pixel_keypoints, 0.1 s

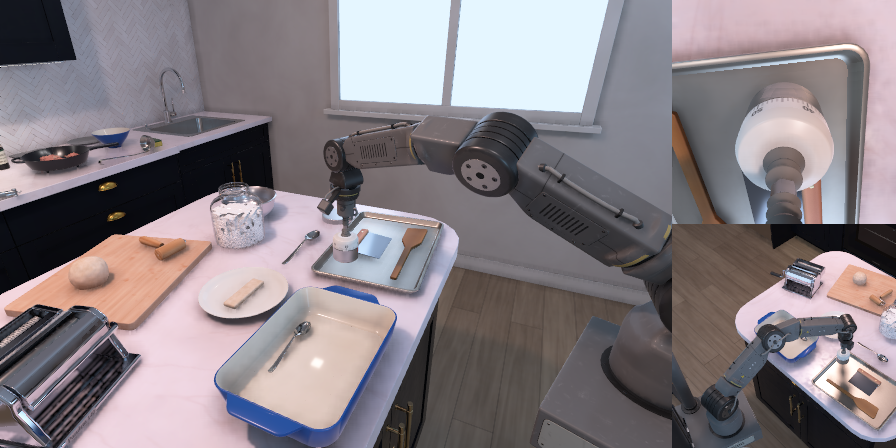R 23 25 960, 2 90 43, -96 -10 25, 0. Base. Camera 542, -2 -90 -43

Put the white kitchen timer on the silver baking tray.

R511454530516522529508521529 B500500500
